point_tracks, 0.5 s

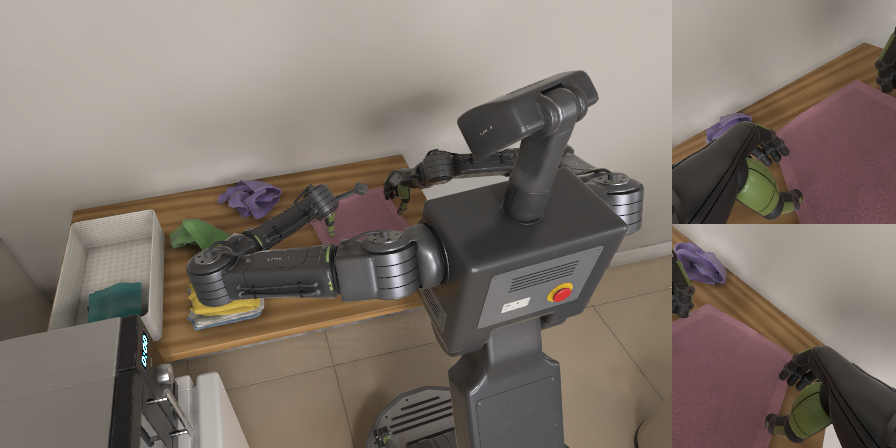R 161 -58 1332, -12 71 69, -40 -67 62, 47, tips 15 15 125, 21 78 125, 4 78 125, -12 78 122, -27 80 109. L -24 -1 1287, 16 63 76, 34 68 -64, 47, tips 15 -16 124, 21 -78 126, 4 -78 125, -12 -78 122, -27 -80 109. Base. Camera 1863, -3 -71 -71
0: (403.2, 166.9, 1.249)
1: (399.9, 209.7, 1.311)
2: (388.0, 193.9, 1.353)
3: (0.015, 0.015, 0.125)
4: (0.021, 0.078, 0.125)
5: (0.004, 0.078, 0.125)
6: (-0.012, 0.078, 0.122)
7: (-0.027, 0.080, 0.109)
10: (317.4, 191.6, 1.196)
11: (330.3, 231.4, 1.265)
12: (321.9, 214.1, 1.308)
13: (0.015, -0.016, 0.124)
14: (0.021, -0.078, 0.126)
15: (0.004, -0.078, 0.125)
16: (-0.012, -0.078, 0.122)
17: (-0.027, -0.080, 0.109)
base: (0.000, 0.000, 0.000)

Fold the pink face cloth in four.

0: (399.6, 173.6, 1.282)
1: (396.3, 215.2, 1.343)
2: (385.2, 199.7, 1.386)
10: (316.6, 198.6, 1.223)
11: (329.8, 236.9, 1.292)
12: (320.5, 220.1, 1.335)
13: (0.015, -0.015, 0.125)
16: (-0.012, -0.078, 0.121)
